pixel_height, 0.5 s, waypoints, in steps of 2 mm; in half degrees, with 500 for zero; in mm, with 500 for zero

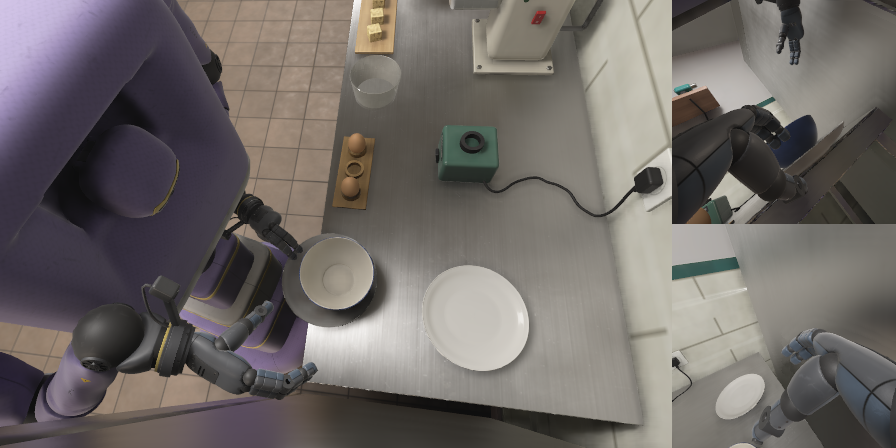R -117 497 50, 68 59 43, 57 -5 -82, 83, tips 17 -11 104, 26 92 107, 7 92 107. L -172 749 263, 66 53 -53, -42 85 32, 51, tips 17 -7 105, 26 -73 106, 7 -73 106. Camera 1681, -9 92 39, 100 10 0

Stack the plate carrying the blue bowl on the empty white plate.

R283339592 L292245469494500493499t500499500i500500500m500500500
